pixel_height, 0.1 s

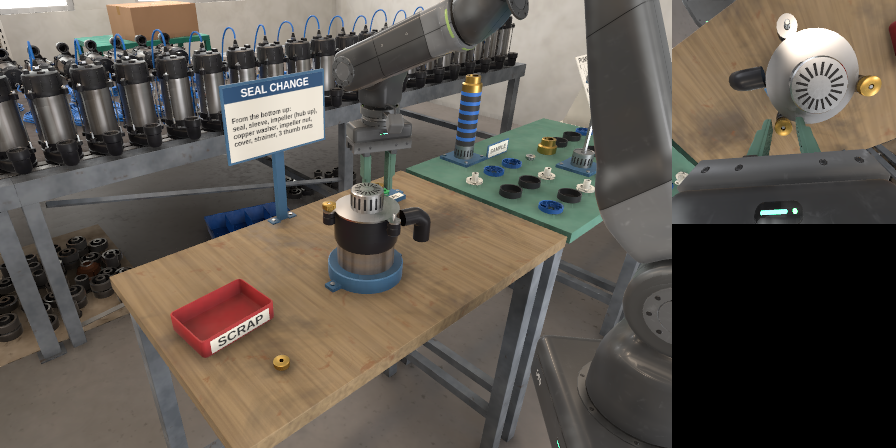R 76 374 833, 0 100 0, -96 0 -29, 33. Camera 534, 0 49 87, 100 1 0

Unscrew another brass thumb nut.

R376183160500500500500
